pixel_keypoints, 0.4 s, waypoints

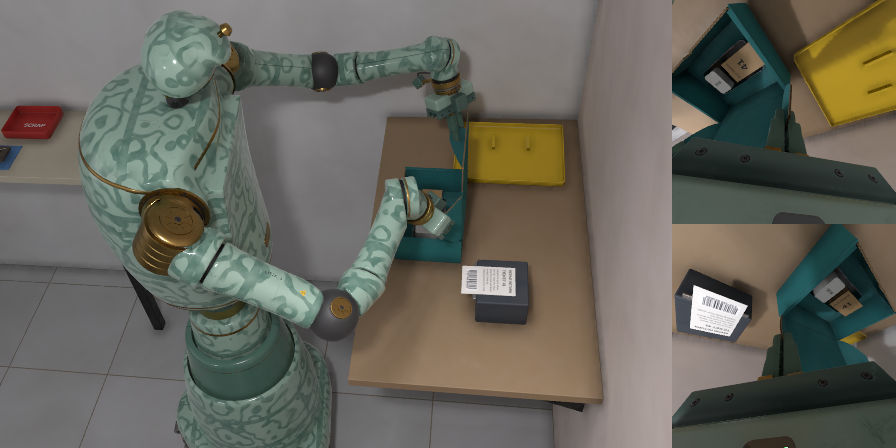R 233 6 1661, 50 28 82, -63 -53 57, 2. L 292 -213 1830, 28 81 51, 81 -48 32, 2. Base. Camera 1424, -10 -66 -74

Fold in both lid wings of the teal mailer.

R573462515602498508599491506 L604307495619367498616372498 B500500500
